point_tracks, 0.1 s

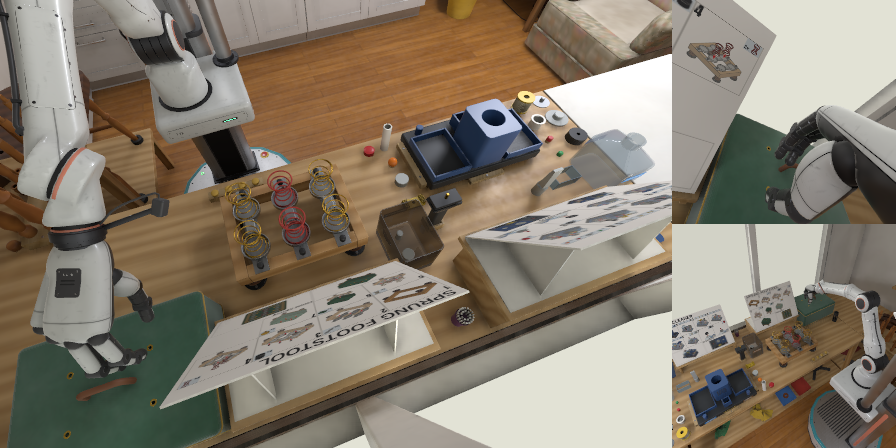R -350 194 543, 1 62 79, 0 79 -62, 45, tips 21 33 176, 33 100 178, 9 100 178, -14 57 93, -30 55 84. Base. Camera 798, -2 -46 -89
0: (95.2, 304.8, 0.448)
1: (144.5, 314.4, 0.563)
2: (129.9, 351.7, 0.522)
3: (0.021, 0.033, 0.176)
4: (0.033, 0.100, 0.178)
5: (0.009, 0.100, 0.178)
6: (-0.014, 0.057, 0.093)
7: (-0.030, 0.055, 0.084)
base: (0.000, 0.000, 0.000)

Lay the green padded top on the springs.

0: (74.1, 321.2, 0.438)
1: (128.8, 329.2, 0.552)
2: (115.0, 368.3, 0.510)
5: (0.009, 0.101, 0.178)
6: (-0.014, 0.057, 0.094)
7: (-0.029, 0.055, 0.085)
